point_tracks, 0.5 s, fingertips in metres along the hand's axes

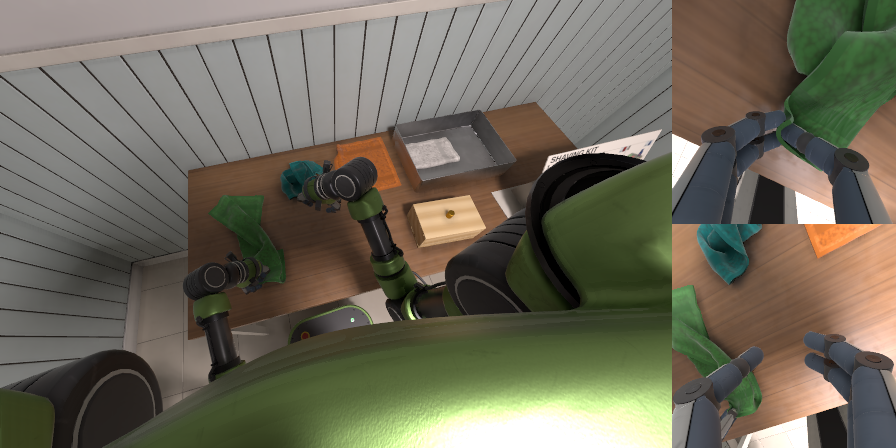R -48 -57 716, -8 20 98, 99 13 5, 39, tips 0 -29 145, 12 27 147, -12 28 147. L -250 187 783, 0 43 90, 73 -62 30, 0, tips 0 5 142, 12 -7 145, -12 -7 145. Base. Camera 835, 0 -43 -90
0: (319.4, 190.1, 0.599)
1: (308.9, 202.4, 0.715)
2: (328.8, 205.1, 0.718)
3 thumb: (0.000, -0.029, 0.145)
4 index: (0.012, 0.027, 0.147)
5 middle: (-0.012, 0.028, 0.147)
10: (245.6, 271.2, 0.675)
11: (260.5, 278.4, 0.786)
12: (255.4, 282.6, 0.780)
13 thumb: (0.000, 0.005, 0.142)
14 index: (0.012, -0.007, 0.145)
15 middle: (-0.012, -0.007, 0.145)
base: (0.000, 0.000, 0.000)

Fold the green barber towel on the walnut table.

0: (310.1, 183.9, 0.614)
1: (302.2, 200.9, 0.728)
2: (321.8, 202.7, 0.729)
3 thumb: (0.000, -0.028, 0.145)
4 index: (0.012, 0.028, 0.147)
5 middle: (-0.012, 0.027, 0.147)
10: (245.4, 271.1, 0.675)
11: (263.1, 276.0, 0.789)
12: (252.4, 284.9, 0.777)
13 thumb: (0.000, 0.021, 0.146)
14 index: (0.012, -0.019, 0.147)
15 middle: (-0.012, -0.020, 0.147)
